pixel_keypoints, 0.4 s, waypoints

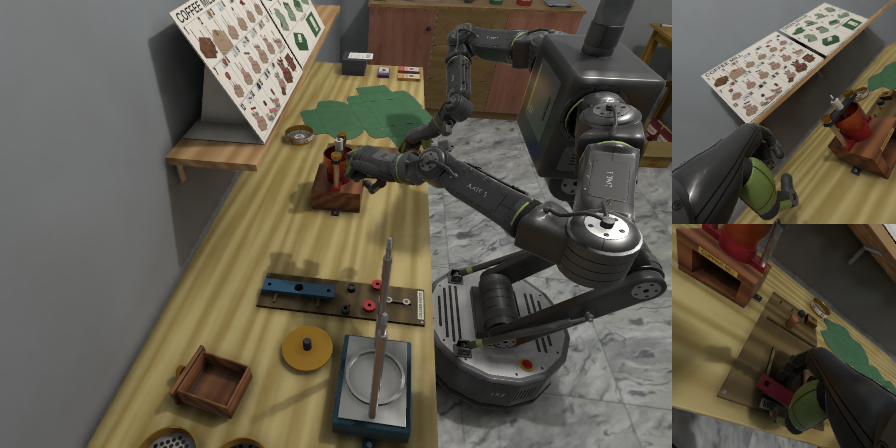R 258 -208 1345, 0 75 66, -95 -21 24, 33, tips 15 23 124, 24 71 125, 7 71 125, -10 40 66, -22 39 60. L 49 -99 933, -40 46 80, 70 72 -6, 12, tips 17 -27 106, 18 -66 108, 6 -44 74, -10 -40 66, -22 -39 60. Base. Camera 760, 0 -75 -66

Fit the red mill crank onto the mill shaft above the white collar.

R581355500583406501571403499t500506500i500490500m500491500r500500499l500500500 L545387500524439500516428500t501500500i500500500m500500499r500500500l501500499 B500500500
